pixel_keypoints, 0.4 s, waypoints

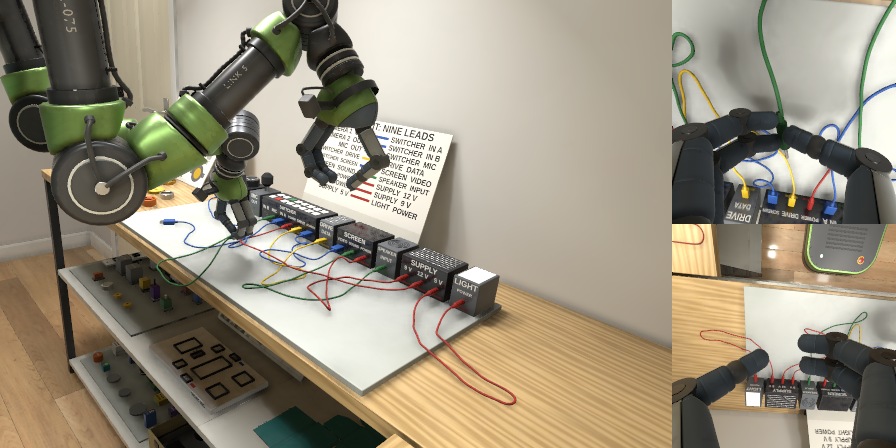R 4 -53 678, -9 94 33, -81 -26 52, 25, tips 0 -22 130, 12 20 131, -12 21 131. L -218 28 1038, 7 95 31, -70 -17 69, 2, tips 0 8 126, 12 -14 130, -12 -9 130. Base. Camera 447, 7 -94 -33

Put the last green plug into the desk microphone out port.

R510314500514447502490438499t500500500i500500500m500500500 L385402630384472624388474630t500489492i500511494m500513492 B500500500
